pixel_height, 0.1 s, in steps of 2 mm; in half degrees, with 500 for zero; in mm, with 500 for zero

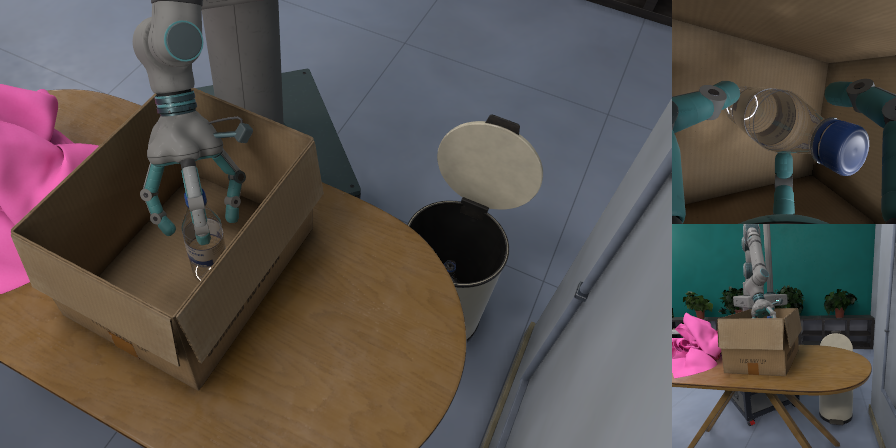R -188 837 619, 16 80 -58, -73 -30 -62, 95, tips 0 -58 179, 48 27 179, -51 29 179. Camera 1582, 3 80 60, 100 -4 0

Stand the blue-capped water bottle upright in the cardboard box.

R200223372500500500501t500500500i502501500m501500500
